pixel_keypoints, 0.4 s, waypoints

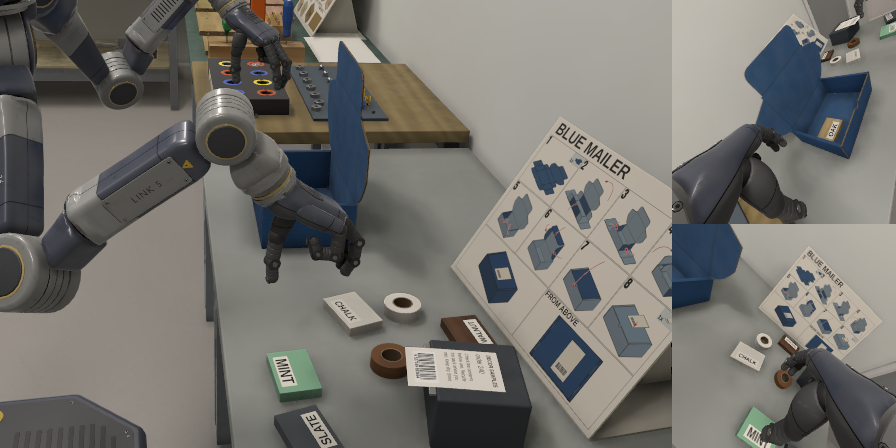R -35 57 1007, -6 89 45, 93 -11 35, 82, tips 15 -2 125, 24 95 126, 7 95 125, -10 40 66, -22 39 59. L -154 -286 1543, 1 91 42, -91 -17 38, 82, tips 15 2 124, 23 -95 126, 6 -95 125, -10 -40 66, -21 -39 59. Base. Camera 649, 7 -89 -45

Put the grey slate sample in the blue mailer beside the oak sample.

R482583370433732371518703384t500499500i500500500m500500500r500500500l500500500 L419192500399280500445288499t500500500i500500500m500500500r500500499l500500499 B500500500
